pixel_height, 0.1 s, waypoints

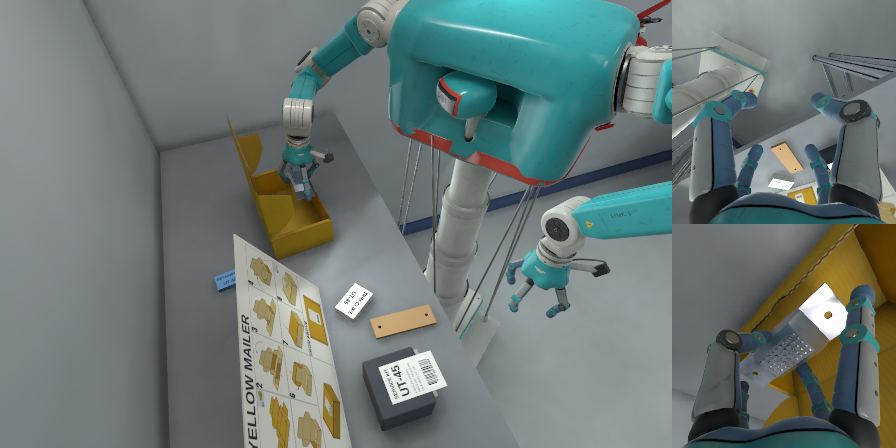R -150 768 852, -12 99 2, -92 -11 -37, 42, tips 0 -26 122, 85 0 117, 0 29 122, -76 0 122. L 350 733 431, -3 100 -5, 54 -3 -84, 79, tips 0 46 123, 46 0 123, 0 -46 123, -46 0 123. Base. Camera 891, -4 75 66, 100 6 0

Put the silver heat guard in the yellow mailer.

R291192098500495498486t500519491i500500500m500471486r500500500 L530295158500499500501t500500500i500500500m500500500r500500500 B500500499
